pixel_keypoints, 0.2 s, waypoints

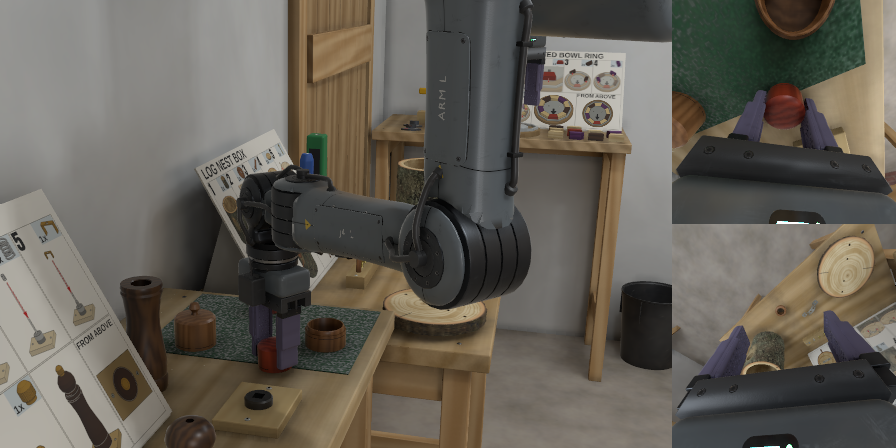R 321 -219 1489, -1 96 27, -69 19 -70, 94. L -82 170 1114, -1 96 27, 66 21 -72, 45. Base. Camera 487, 1 -96 -27

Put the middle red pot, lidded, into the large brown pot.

R683212500 L437539509450676513426657506 B500500500
